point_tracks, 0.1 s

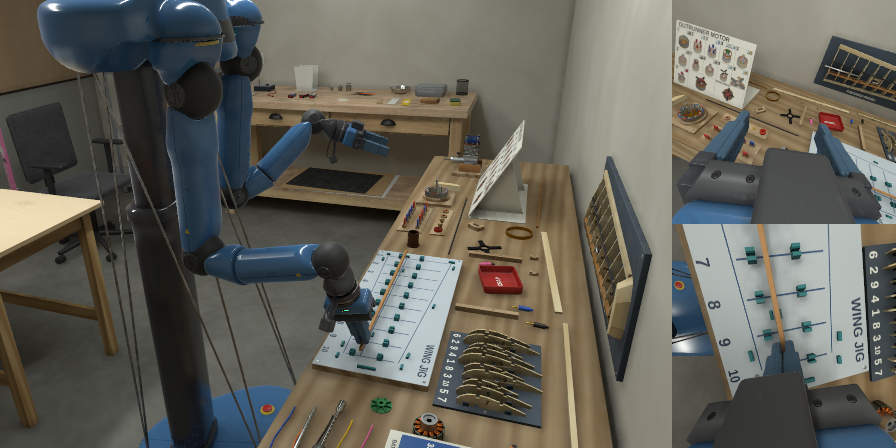R 59 246 1202, 31 78 55, 92 -9 -38, 6. L 144 -234 1652, 95 32 8, -6 40 -92, 94. Base. Camera 752, -2 -92 -40
0: (345.4, 296.4, 1.136)
1: (356.2, 334.9, 1.207)
2: (367.2, 334.7, 1.197)
10: (345.3, 132.3, 1.642)
11: (383.2, 150.6, 1.599)
12: (382.4, 140.5, 1.704)
base: (0.000, 0.000, 0.000)

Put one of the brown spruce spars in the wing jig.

0: (345.0, 299.4, 1.136)
1: (357.1, 337.4, 1.207)
2: (365.7, 337.3, 1.199)
10: (345.3, 132.3, 1.642)
11: (383.2, 150.6, 1.599)
12: (382.4, 140.5, 1.703)
